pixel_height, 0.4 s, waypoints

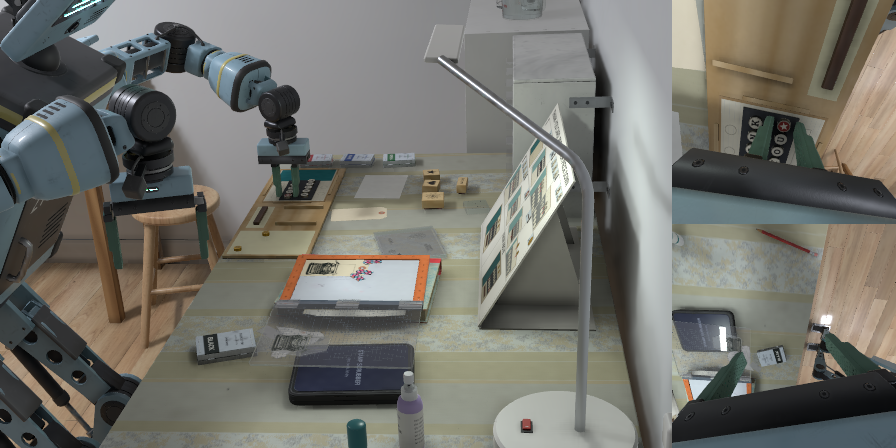R -290 555 1218, -2 100 -2, -98 -2 -18, 110. L -168 780 2016, -1 100 1, -99 -1 16, 29. Base. Camera 808, -3 40 92, 100 7 0

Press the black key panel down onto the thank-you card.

R160253254500500500501 L286188034 B500500500
